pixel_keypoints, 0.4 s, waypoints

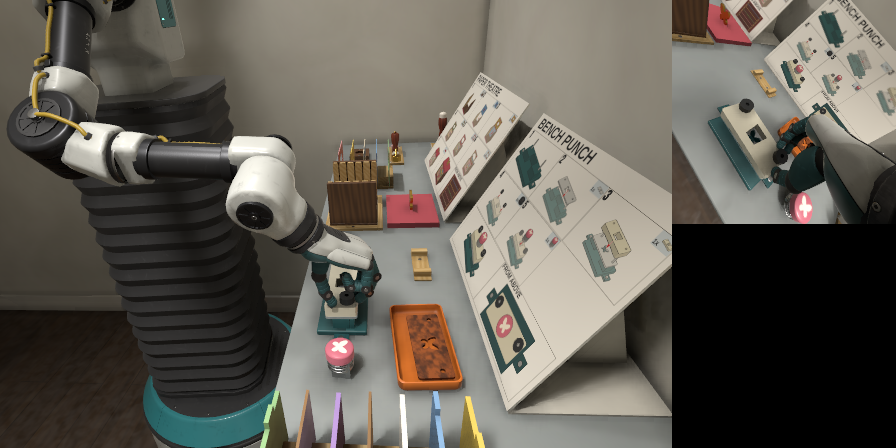R 14 110 627, 6 89 46, 94 -21 28, 27, tips 15 26 124, 23 68 126, 7 67 125, -10 41 65, -21 40 59. Base. Camera 460, -7 -88 -47

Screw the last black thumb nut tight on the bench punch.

R505503497503615487516595509t500504500i500495500m500495500r500500500l500499501 B500500500
